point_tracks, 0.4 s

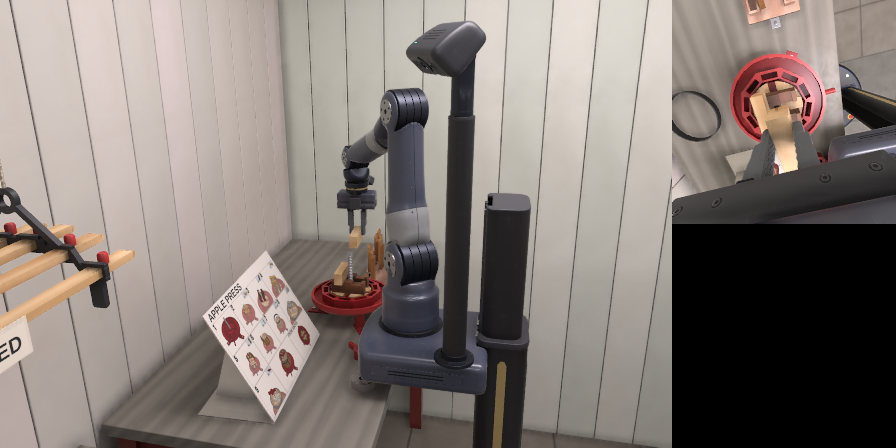R 65 19 1716, 3 95 31, 98 4 -21, 24. Base. Camera 817, -3 -95 -31
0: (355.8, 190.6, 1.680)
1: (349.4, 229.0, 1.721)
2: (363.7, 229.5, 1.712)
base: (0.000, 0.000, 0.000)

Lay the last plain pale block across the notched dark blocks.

0: (359.8, 214.9, 1.706)
1: (355.5, 252.1, 1.747)
2: (365.6, 252.8, 1.739)
